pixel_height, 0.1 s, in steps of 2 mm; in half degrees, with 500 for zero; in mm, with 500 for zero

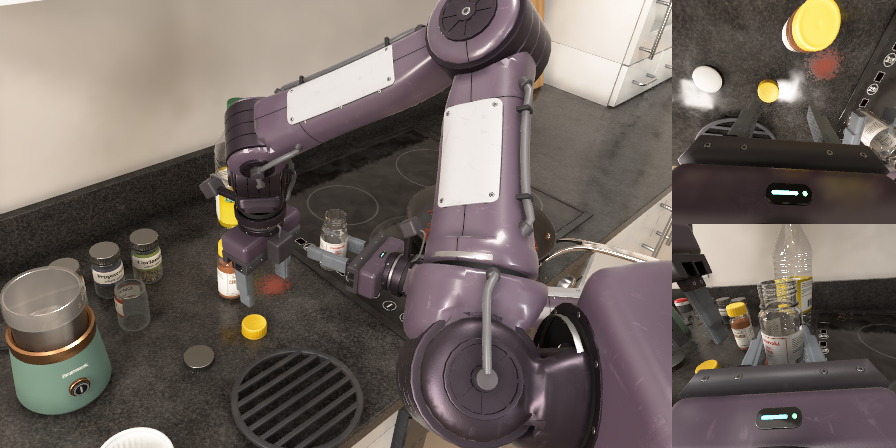R 26 603 799, -87 4 49, 49 0 87, 41. L -60 604 697, 4 99 10, 61 -11 78, 64. Camera 1600, 4 57 82, 100 -8 0

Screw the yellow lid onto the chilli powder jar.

R322244499500500500491 L255293491491477502500
